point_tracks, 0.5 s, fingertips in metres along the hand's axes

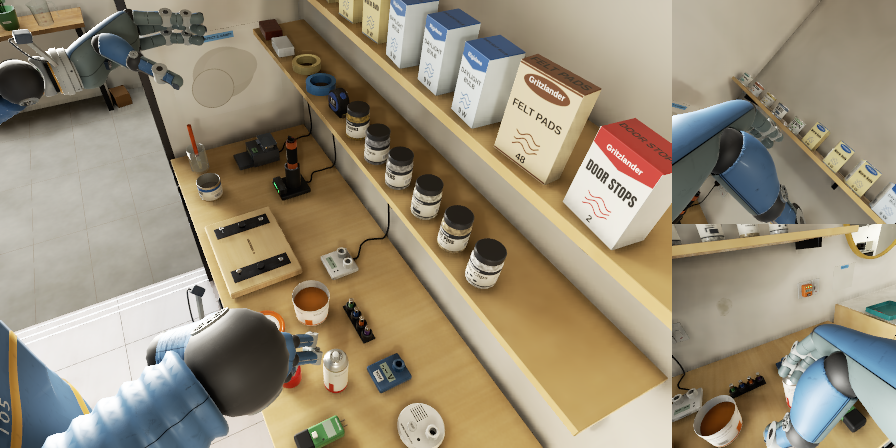R -121 272 1086, 15 11 98, 97 19 -17, 87, tips 27 18 198, 41 131 199, 11 132 199, -19 65 106. L -318 -364 951, 98 15 10, -8 86 -51, 154, tips 26 17 196, 37 -167 199, 7 -168 200, -22 -169 194. Camera 2079, 0 -68 -73
0: (270.0, 344.4, 0.968)
1: (263.2, 331.7, 1.095)
2: (306.0, 342.3, 1.077)
3 thumb: (0.027, 0.018, 0.198)
4 index: (0.041, 0.131, 0.199)
5 middle: (0.011, 0.132, 0.199)
6 ring: (-0.019, 0.065, 0.106)
10: (123.4, 37.5, 0.938)
11: (171.9, 77.5, 0.907)
12: (192.5, 22.2, 0.995)
13 thumb: (0.026, 0.017, 0.196)
14 index: (0.037, -0.167, 0.199)
15 middle: (0.007, -0.168, 0.200)
16 ring: (-0.022, -0.169, 0.194)

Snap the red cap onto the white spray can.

0: (273.1, 367.5, 1.055)
1: (267.6, 354.8, 1.182)
2: (306.7, 366.1, 1.161)
10: (123.5, 37.3, 0.938)
11: (172.0, 77.3, 0.906)
12: (192.7, 21.9, 0.994)
